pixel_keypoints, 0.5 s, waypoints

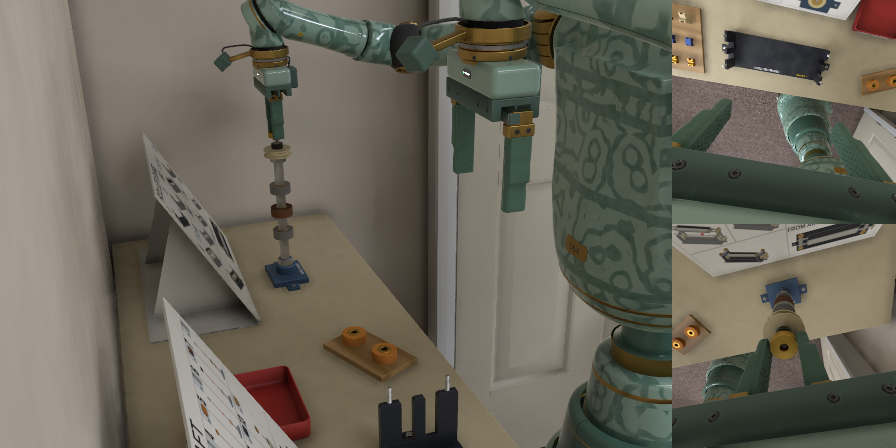R -111 -173 1437, 5 92 38, -28 -35 89, 29. L 150 -45 770, 4 93 38, -24 -36 90, 110. Base. Camera 671, -4 -93 -37

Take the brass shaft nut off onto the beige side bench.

R434259498443361501436352496 L652250500625404500677463499 B500501500
